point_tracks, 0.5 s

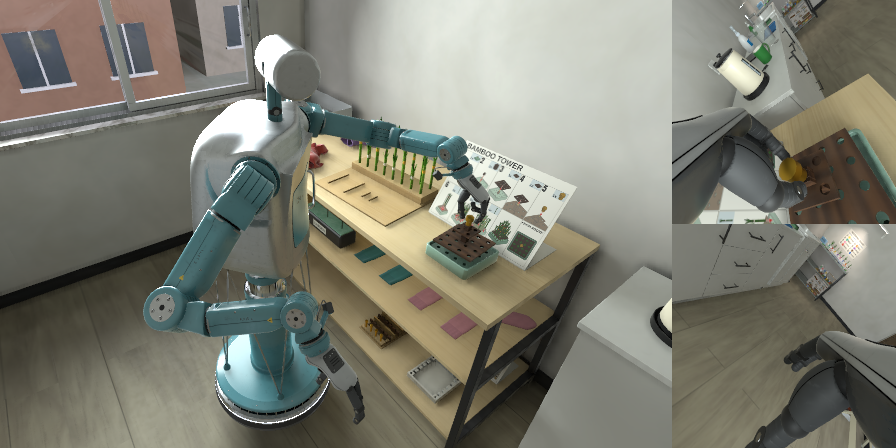R 7 374 899, -3 82 57, 72 41 -55, 96, tips 15 -12 123, 21 106 124, 4 106 125. L 420 -20 1300, -3 81 58, -82 -35 45, 17, tips 16 -24 124, 15 -70 125, 7 -44 73. Base. Camera 879, 2 -82 -57
0: (340.3, 360.7, 0.831)
1: (319.3, 379.3, 0.932)
2: (358.4, 413.7, 0.867)
3: (0.015, -0.012, 0.123)
4: (0.021, 0.106, 0.124)
5: (0.004, 0.106, 0.125)
10: (477.8, 183.3, 1.231)
11: (463.4, 214.6, 1.309)
12: (474.9, 218.7, 1.292)
13: (0.016, -0.024, 0.124)
14: (0.015, -0.070, 0.125)
15: (0.007, -0.044, 0.073)
base: (0.000, 0.000, 0.000)

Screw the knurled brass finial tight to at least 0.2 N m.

10: (477.9, 182.8, 1.232)
11: (464.6, 217.6, 1.294)
12: (474.0, 215.1, 1.307)
13: (0.015, -0.024, 0.124)
14: (0.015, -0.069, 0.125)
15: (0.006, -0.043, 0.074)
